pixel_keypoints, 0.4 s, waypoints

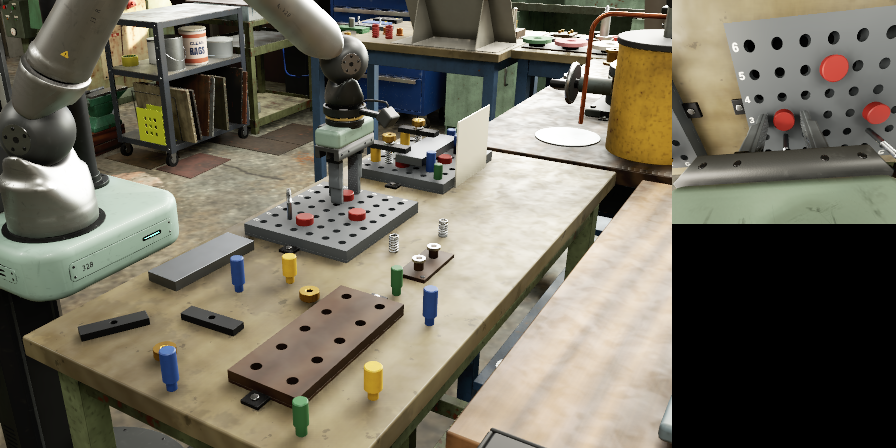R 17 -56 1239, 2 91 40, -55 35 -76, 44. Base. Camera 483, -2 -91 -40

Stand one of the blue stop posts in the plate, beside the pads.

R507319487 B500500500
